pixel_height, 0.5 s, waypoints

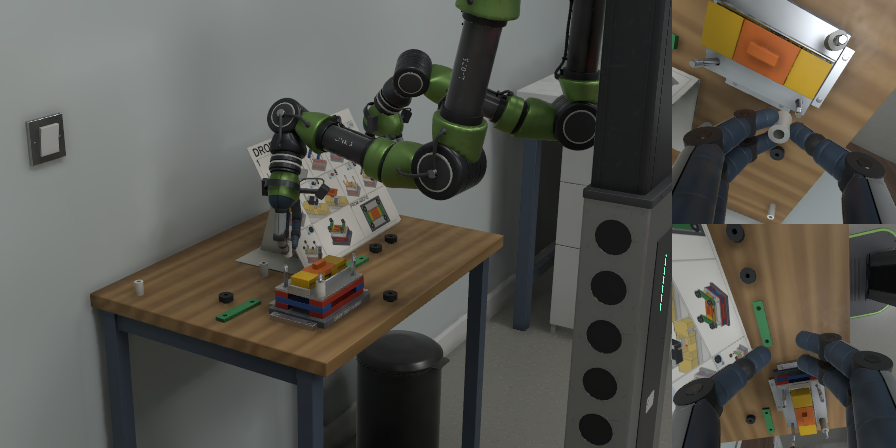R 96 637 2093, 0 100 -1, 78 0 -62, 22, tips 0 -20 146, 12 19 146, -12 19 147. L -97 707 1866, 1 99 11, -21 11 -97, 7, tips 0 12 144, 12 -13 146, -12 -12 146. Base. Camera 848, 0 34 94, 100 0 0

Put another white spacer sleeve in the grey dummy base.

R381173211500500500501t500500500i500500499m500500500 L284252128501501501493t500495498i500505498m500505498 B500500500
